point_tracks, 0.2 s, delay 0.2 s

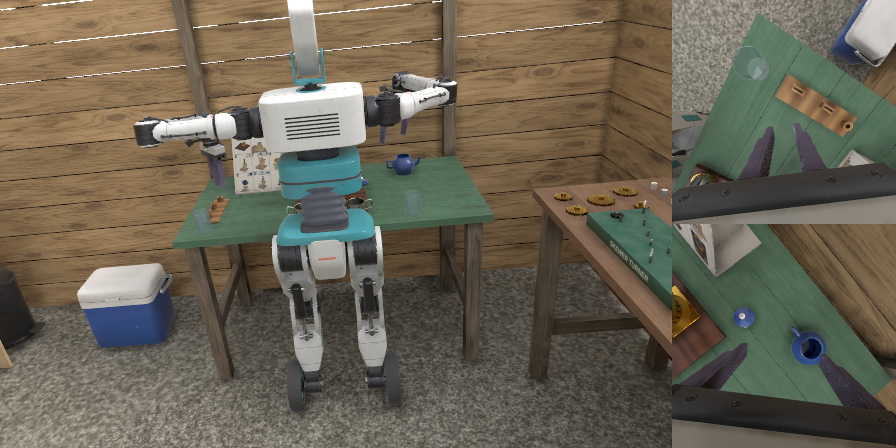R 253 -390 2245, -7 80 59, 73 -36 58, 127. L -471 -165 2060, 10 89 45, -63 -29 72, 35. Base. Camera 1619, -10 -89 -45
0: (395.9, 109.7, 2.174)
1: (380.8, 139.5, 2.203)
2: (402.9, 130.7, 2.287)
10: (212.8, 154.4, 2.005)
11: (216.0, 180.8, 2.079)
12: (222.3, 184.0, 2.040)
base: (0.000, 0.000, 0.000)

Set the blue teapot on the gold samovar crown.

0: (406.8, 121.9, 2.230)
1: (390.4, 149.6, 2.275)
2: (416.0, 141.7, 2.338)
10: (212.8, 154.5, 2.006)
11: (216.0, 180.9, 2.080)
12: (222.2, 184.1, 2.040)
